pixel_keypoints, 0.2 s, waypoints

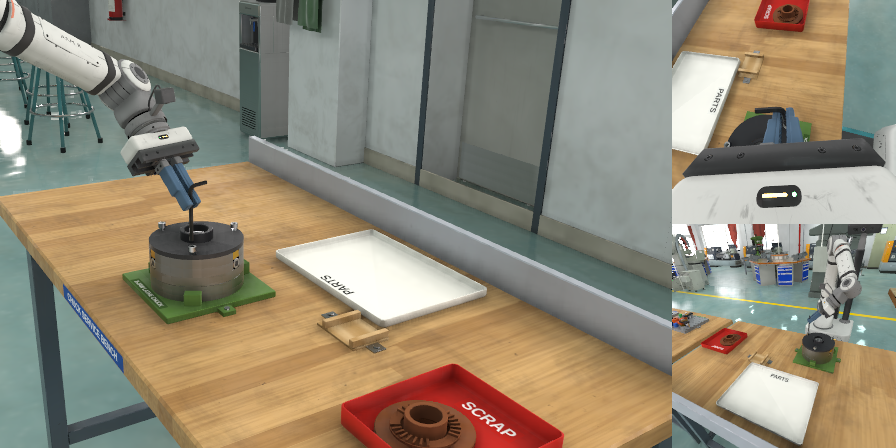R -234 -37 1208, 51 84 -17, -64 24 -73, 6. Camera 580, 4 -94 -35

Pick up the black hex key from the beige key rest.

R319376502357468501348472505
